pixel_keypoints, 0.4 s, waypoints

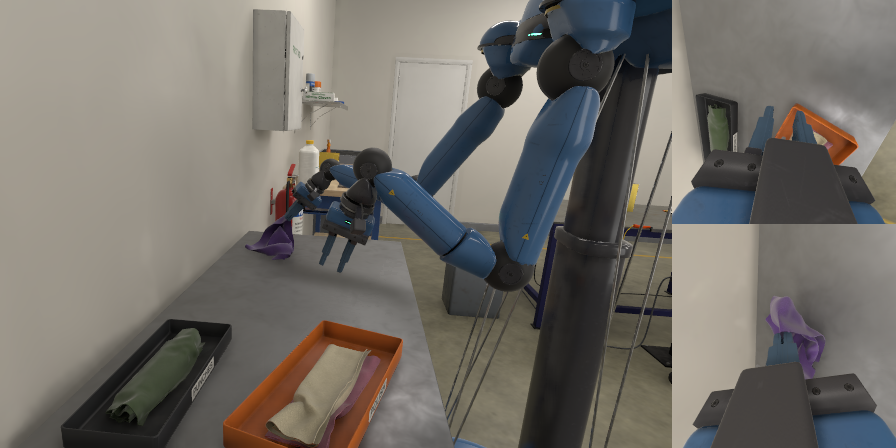R -167 -29 1505, -67 71 24, 73 55 42, 2. L -7 80 908, -35 85 39, 93 38 0, 30. Base. Camera 469, 5 -97 -24

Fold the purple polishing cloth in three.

R477434481453470481455472479 L512482492502558504478543502 B500500500
